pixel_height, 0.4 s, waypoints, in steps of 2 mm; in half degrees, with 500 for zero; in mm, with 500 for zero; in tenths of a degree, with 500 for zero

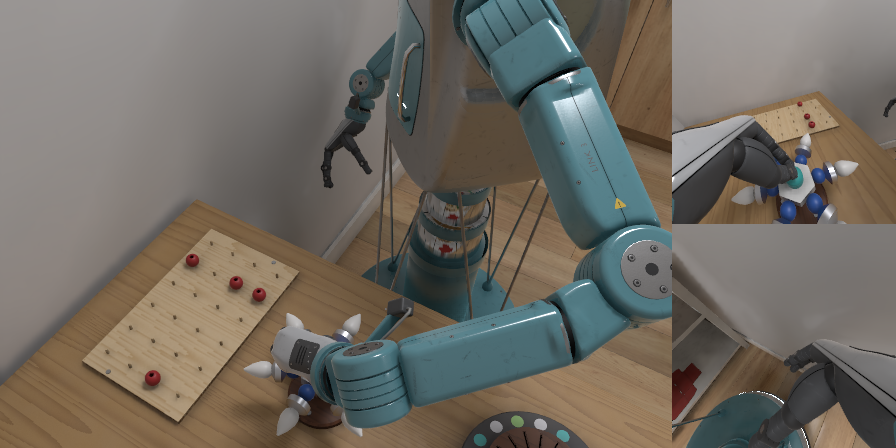R 29 1036 1094, 24 61 -75, -81 56 20, 96, tips 15 -12 123, 21 106 124, 4 106 125. L -21 717 418, 19 89 41, 94 -4 -35, 0, tips 15 -40 125, 17 -52 126, 6 -43 74. Base. Camera 1598, 0 74 67, 100 0 0

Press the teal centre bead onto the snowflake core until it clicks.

L318359433500500500501t501491497i502511497m500500495 B500500500
